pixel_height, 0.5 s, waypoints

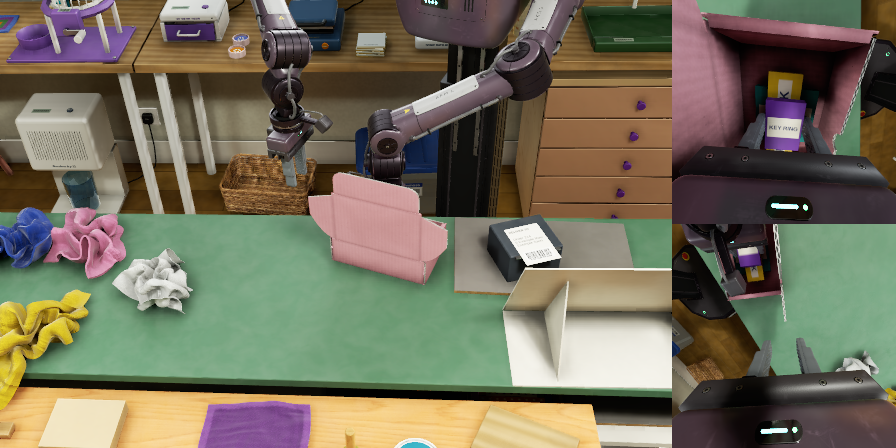R -131 986 1319, 5 100 -2, -43 0 -90, 35. L 57 1162 1307, 1 100 0, 41 0 91, 51. Base. Camera 1203, -3 65 76, 100 5 0

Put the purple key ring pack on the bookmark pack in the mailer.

R295173218500500500489 L387239038500500500514 B500500500
